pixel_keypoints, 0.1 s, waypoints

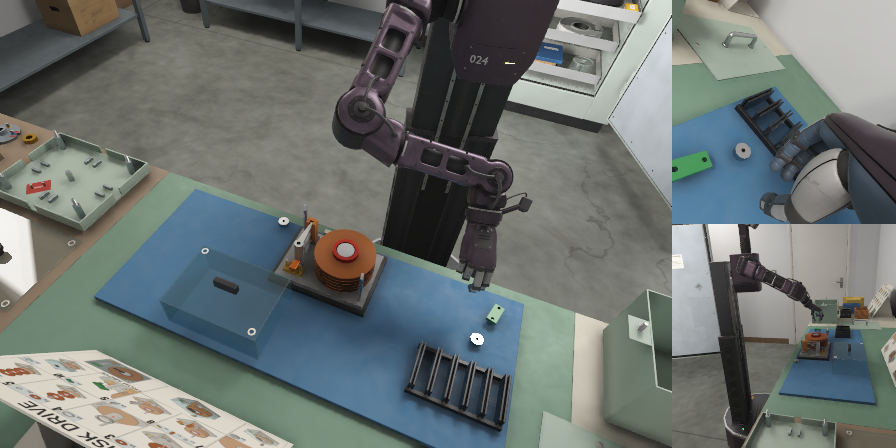R 270 108 834, -5 71 70, -16 69 -71, 19, tips 13 23 104, 20 54 106, 5 55 105, -9 34 55, -18 32 50. Base. Camera 799, 5 -67 -74

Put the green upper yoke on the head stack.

R679533497658582499654606497t500500500m500501499r500500500l500500500 B500500501
